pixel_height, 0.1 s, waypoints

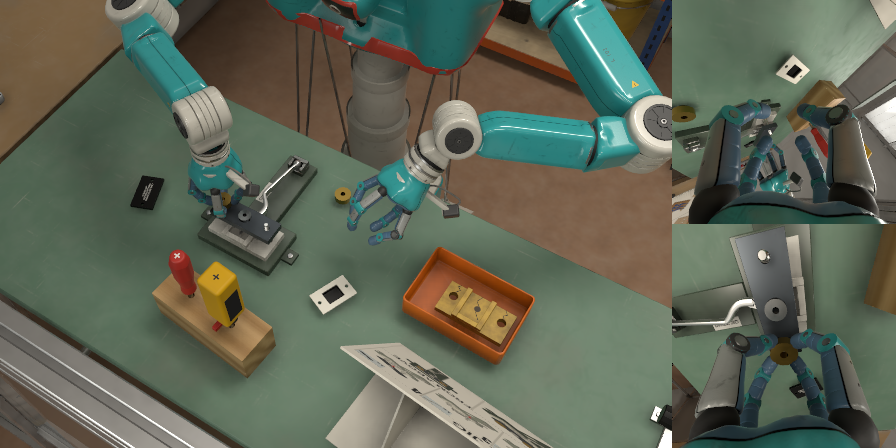R -208 1049 726, 0 100 0, -100 0 -5, 24, tips 0 -19 122, 19 0 122, 0 18 121, -18 0 122. L 31 1011 649, -62 73 -30, 49 6 -87, 43, tips 0 28 123, 28 0 123, 0 -28 123, -28 0 123. Base. Camera 1130, -1 84 54, 100 2 0

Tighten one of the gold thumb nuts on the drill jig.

R221198082500559500485t500504498i495500498m500495498r505500498 L364224118500500499501t500500500i500500500m500500500r500500500 B500500500
